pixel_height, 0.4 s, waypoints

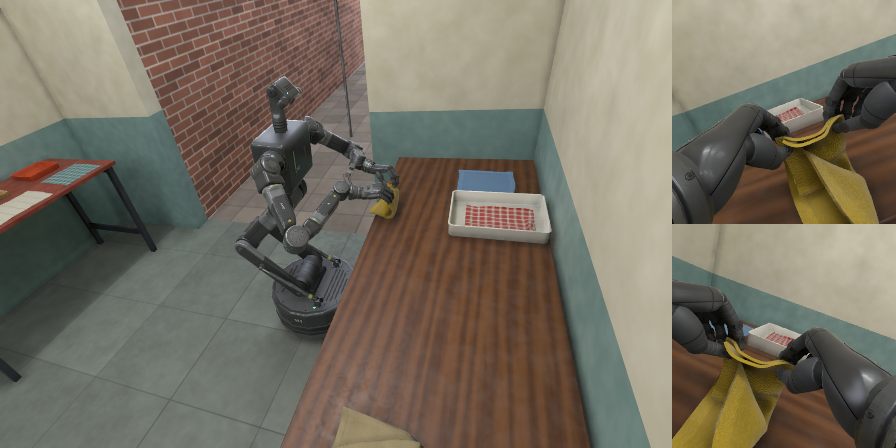R 117 871 1378, 63 74 22, 77 -58 -25, 0, tips 15 43 122, 22 58 126, 3 58 125, -13 51 122, -28 53 109. L 146 871 1466, 39 74 -55, -77 59 26, 0, tips 16 -42 123, 23 -58 126, 5 -57 124, -12 -52 122, -27 -54 109. Base. Camera 986, -8 58 81, 99 13 0

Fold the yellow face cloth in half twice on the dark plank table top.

R387196115500500500499t504527485i498479491m501492496r500500500l500500500 L391186115500500500499t503471484i497520491m500508496r500499500l500499500 B501500500
